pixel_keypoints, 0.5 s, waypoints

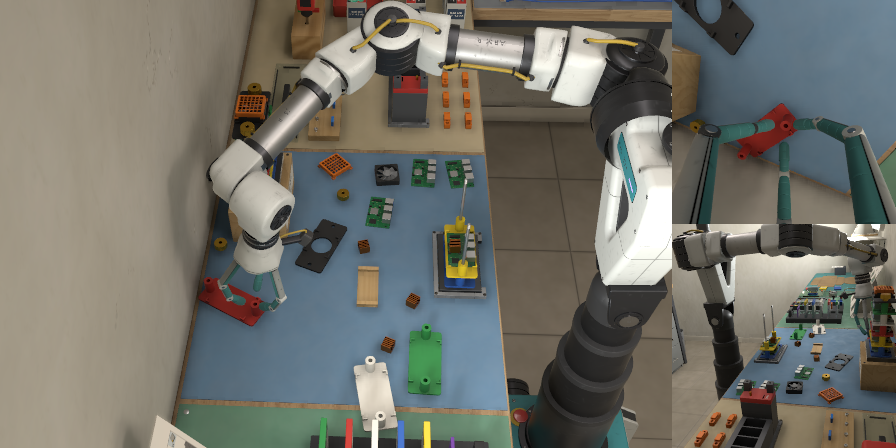R -150 134 1511, -13 57 81, -19 79 -58, 31, tips 0 -22 199, 19 11 199, -19 11 199. Base. Camera 1283, -2 -65 -76

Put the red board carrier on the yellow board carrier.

R424568513423599513416637511t500501500i500500500m500500500 B500500500
